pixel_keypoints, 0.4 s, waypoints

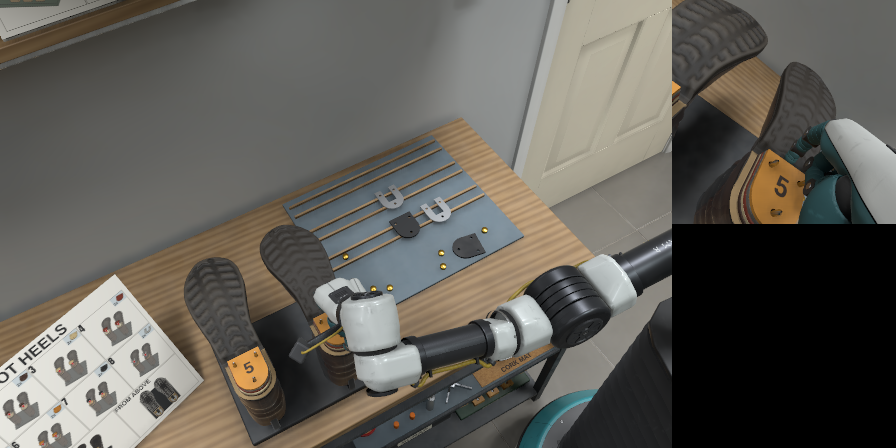R 1 174 1028, 8 57 81, -46 -71 54, 44, tips 14 8 121, 15 89 123, 6 45 62, -10 43 56, -22 42 51. Base. Camera 1956, -7 -59 -81

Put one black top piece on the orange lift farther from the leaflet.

R492590482508668482490619485t501496503i500500502m500498507r500499504l501498505 B500500500
